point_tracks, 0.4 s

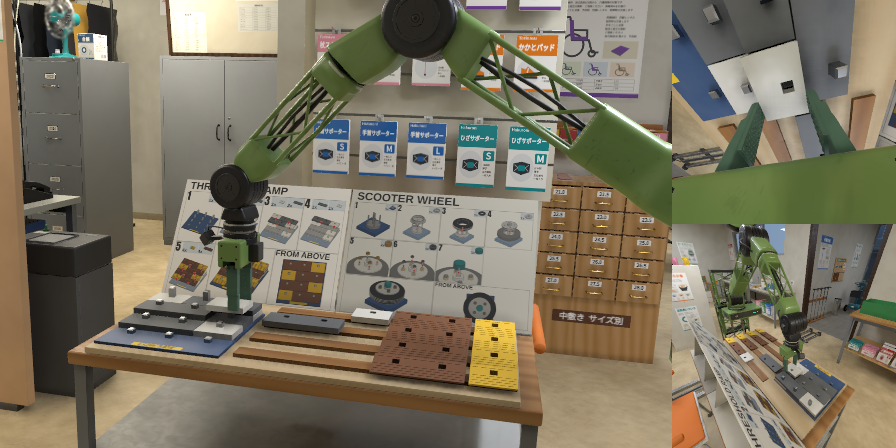R -194 161 1349, -2 98 18, 23 -17 96, 55. Base. Camera 478, 3 -98 -19
0: (238.7, 244.7, 1.327)
1: (231.7, 308.5, 1.314)
2: (245.5, 297.8, 1.385)
base: (0.000, 0.000, 0.000)

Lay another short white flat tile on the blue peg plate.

0: (238.7, 252.5, 1.330)
1: (232.7, 315.4, 1.321)
2: (244.6, 305.8, 1.383)
